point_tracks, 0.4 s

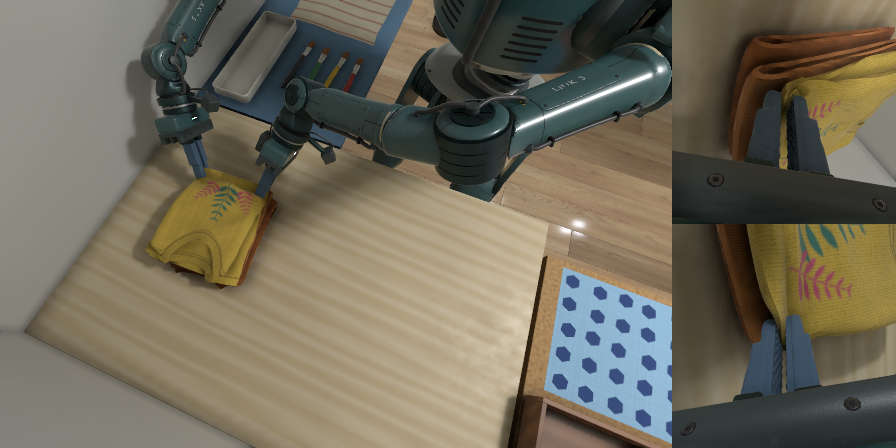R -283 -113 714, 14 87 47, -22 49 -84, 5. L -150 -71 698, -48 71 52, -21 48 -85, 7. Base. Camera 684, 1 -38 -93
0: (180.4, 111.2, 0.657)
1: (204.0, 167.4, 0.724)
2: (197.4, 171.8, 0.703)
10: (285.3, 139.8, 0.636)
11: (259.5, 191.2, 0.687)
12: (264.6, 186.0, 0.710)
base: (0.000, 0.000, 0.000)

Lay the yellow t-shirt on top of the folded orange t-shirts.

0: (179.2, 109.1, 0.653)
1: (206.2, 163.6, 0.730)
2: (194.8, 171.5, 0.694)
10: (284.3, 137.1, 0.631)
11: (257.4, 190.5, 0.678)
12: (266.1, 181.7, 0.715)
